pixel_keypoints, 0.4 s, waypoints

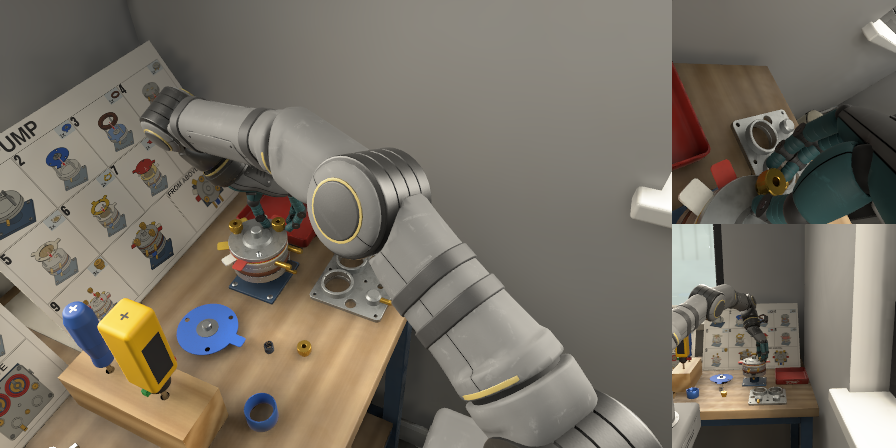R -88 -4 779, 3 72 69, 100 -2 -3, 22, tips 13 22 105, 20 56 106, 5 57 106. Base. Camera 638, -3 -72 -69

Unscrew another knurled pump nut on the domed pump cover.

R431398500434495500448495501t501518495i499488497m500488497
